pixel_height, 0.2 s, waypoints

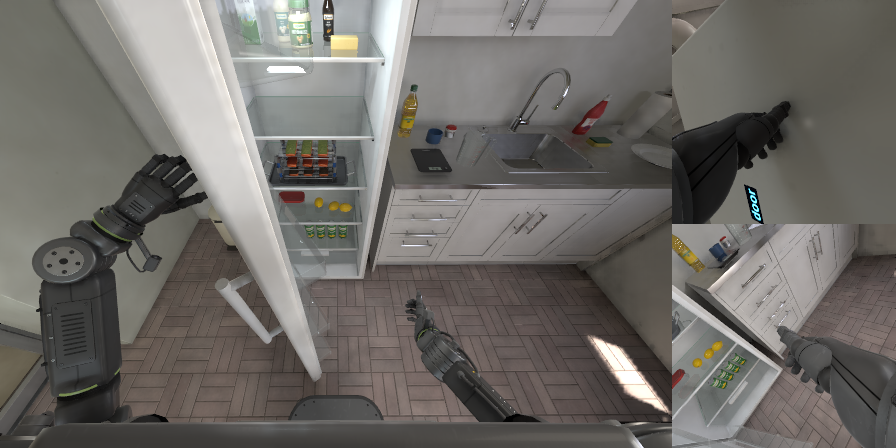R 194 669 261, -64 47 61, 77 44 46, 0, tips 54 81 67, 19 68 88, 4 70 93, -11 66 89, -27 57 77. L -275 263 348, 22 14 97, -75 66 8, 0, tips 54 -81 66, 20 -68 88, 4 -71 93, -11 -66 89, -26 -58 77. Base. Head 0 49. Camera 756, 0 75 66, 100 0 0

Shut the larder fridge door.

R399304087500500500500t500500500i500499499m500500500r500500500l500501499 L224161493496493502500t500500500i500501499m500500500r500500500l500500499 B500500500
